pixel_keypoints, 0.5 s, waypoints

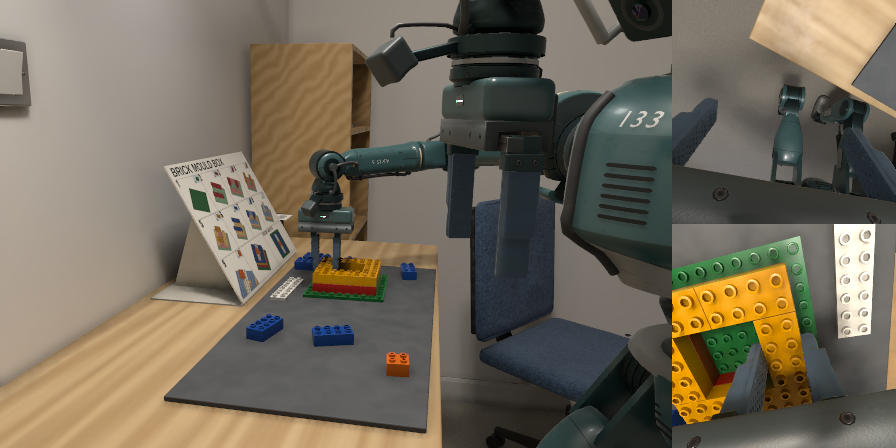R -21 85 1140, -1 98 20, -99 -4 15, 30. L 115 12 428, -2 98 20, -8 -20 98, 110. Base. Camera 368, 2 -98 -20

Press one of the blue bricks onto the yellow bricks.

R490471499504557498474554500 L655289500 B500500500
